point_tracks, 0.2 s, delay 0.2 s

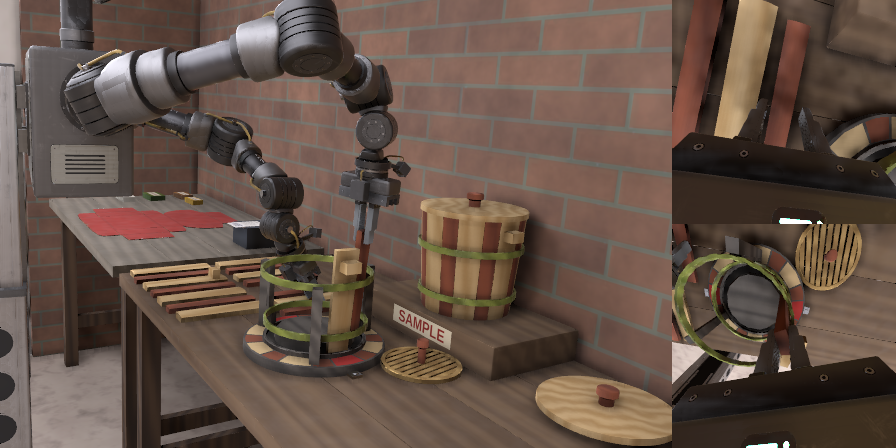R 54 24 1274, -11 97 24, 80 23 -56, 14. L -53 176 1600, 38 82 43, 52 20 -83, 43. Base. Camera 1311, 6 -98 -20
0: (370.3, 175.0, 1.246)
1: (355.6, 233.1, 1.284)
2: (369.8, 237.2, 1.265)
10: (293.8, 255.7, 1.549)
11: (319.9, 298.4, 1.574)
12: (307.3, 291.0, 1.626)
base: (0.000, 0.000, 0.000)

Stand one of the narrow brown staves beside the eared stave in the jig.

0: (369.0, 189.7, 1.250)
1: (357.2, 248.1, 1.284)
2: (365.6, 250.7, 1.272)
10: (292.0, 265.1, 1.552)
11: (318.0, 307.5, 1.578)
12: (305.6, 299.8, 1.630)
